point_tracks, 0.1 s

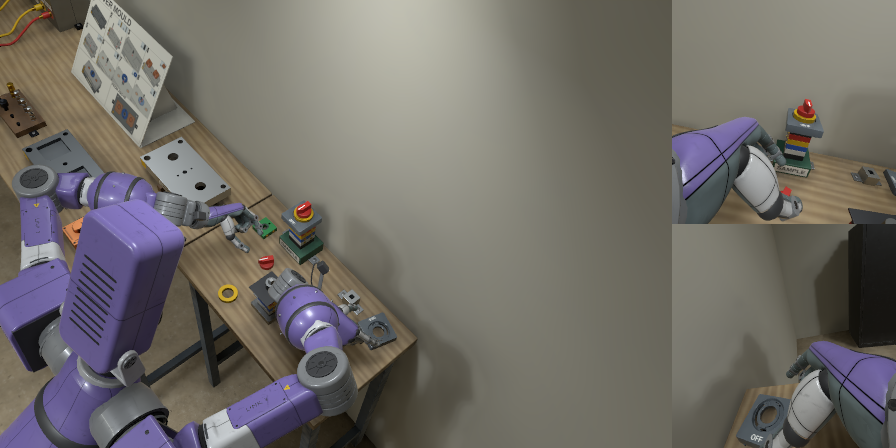R 67 239 1389, 57 17 81, 48 72 -49, 62, tips 15 -5 124, 15 100 125, 6 43 74, -10 40 66. L -205 37 1443, 55 73 41, -48 67 -56, 28, tips 15 -17 124, 15 -76 125, 7 -44 74, -10 -41 66. Base. Camera 1310, 9 -60 -80
0: (334.6, 322.9, 1.293)
1: (354.9, 310.6, 1.409)
2: (372.5, 338.7, 1.369)
3: (0.015, -0.005, 0.124)
4: (0.015, 0.100, 0.125)
5: (0.006, 0.043, 0.074)
6: (-0.010, 0.040, 0.066)
10: (220.5, 201.6, 1.394)
11: (245.7, 244.9, 1.430)
12: (256.6, 231.4, 1.457)
13: (0.015, -0.017, 0.124)
14: (0.015, -0.076, 0.125)
15: (0.007, -0.044, 0.074)
16: (-0.010, -0.041, 0.066)
base: (0.000, 0.000, 0.000)

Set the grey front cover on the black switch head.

0: (338.3, 322.3, 1.308)
1: (360.1, 311.6, 1.423)
2: (375.8, 340.1, 1.381)
10: (220.6, 201.5, 1.393)
11: (245.9, 244.7, 1.429)
12: (256.8, 231.2, 1.456)
13: (0.016, -0.017, 0.124)
16: (-0.010, -0.041, 0.065)
